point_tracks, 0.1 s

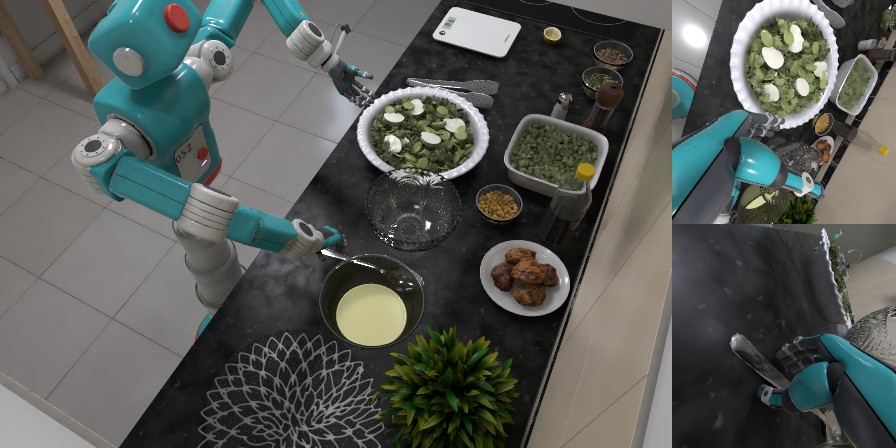R -16 57 1198, 17 61 77, 56 -71 44, 31, tips 10 10 82, 14 51 82, 3 51 83, -8 51 80, -19 52 73. L 73 -283 1146, 84 46 -28, -12 -35 -93, 63, tips 10 8 81, 14 -69 82, 3 -70 83, -8 -70 80, -19 -69 68. Camera 1936, -4 -58 -82
0: (316.6, 214.9, 1.106)
1: (321.0, 257.9, 1.187)
2: (334.0, 241.0, 1.209)
3: (0.010, 0.010, 0.082)
4: (0.014, 0.051, 0.082)
5: (0.003, 0.051, 0.083)
6: (-0.008, 0.051, 0.080)
7: (-0.019, 0.052, 0.073)
10: (321.8, 64.7, 1.180)
11: (368.7, 74.6, 1.108)
12: (371.1, 98.0, 1.185)
13: (0.010, 0.008, 0.081)
14: (0.014, -0.069, 0.082)
15: (0.003, -0.070, 0.083)
16: (-0.008, -0.070, 0.080)
17: (-0.019, -0.069, 0.068)

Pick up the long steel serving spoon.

0: (316.2, 215.9, 1.109)
1: (320.5, 258.5, 1.191)
2: (333.8, 241.5, 1.213)
10: (321.8, 64.8, 1.180)
11: (368.8, 74.7, 1.108)
12: (371.2, 98.1, 1.185)
